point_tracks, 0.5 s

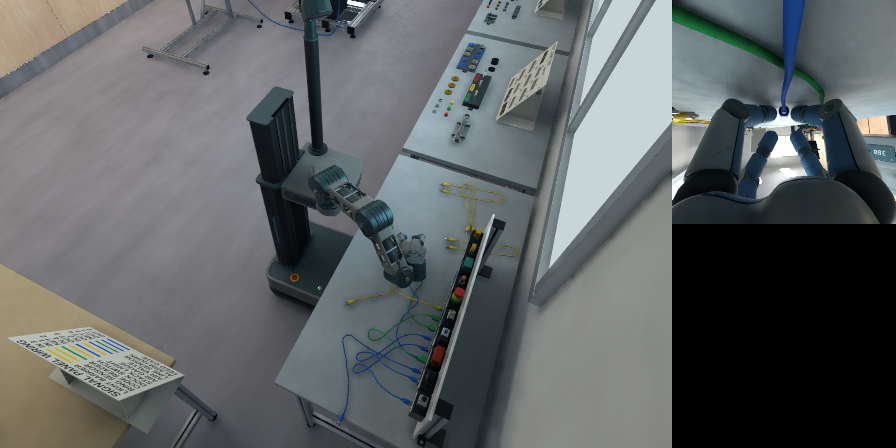R 297 75 1623, 9 -30 95, -67 -72 -17, 32, tips 0 -26 157, 25 0 157, 0 26 157, -26 0 157. Base. Camera 1385, -1 -59 -81
0: (411.0, 252.5, 1.509)
1: (412.3, 246.1, 1.627)
2: (404.0, 236.9, 1.619)
3: (0.000, -0.026, 0.157)
4: (0.025, 0.000, 0.157)
5: (0.000, 0.026, 0.157)
6: (-0.026, 0.000, 0.157)
base: (0.000, 0.000, 0.000)

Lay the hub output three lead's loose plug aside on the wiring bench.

0: (410.9, 254.0, 1.512)
1: (411.3, 246.5, 1.630)
2: (404.9, 239.5, 1.623)
3: (0.000, -0.022, 0.157)
4: (0.022, 0.000, 0.157)
5: (0.000, 0.017, 0.158)
6: (-0.019, 0.000, 0.157)
